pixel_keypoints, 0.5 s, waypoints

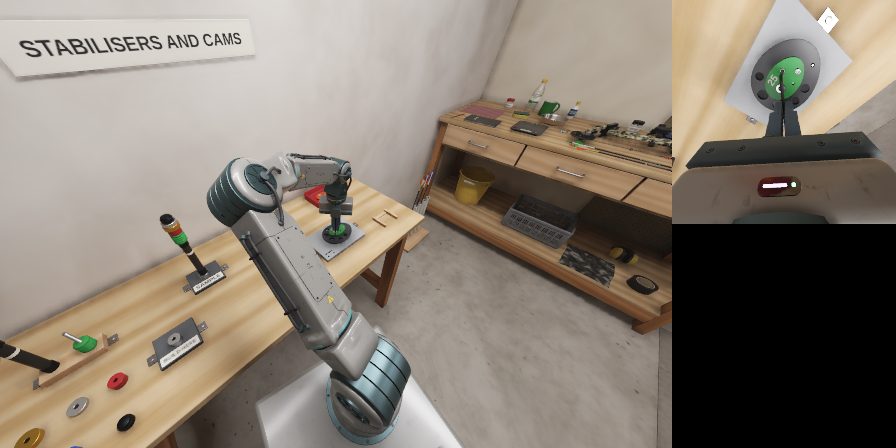R 0 10 819, -1 76 64, 100 6 -6, 3. Base. Camera 645, 0 -73 -68

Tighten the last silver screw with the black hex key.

R500460498498500498501501499 B500500499
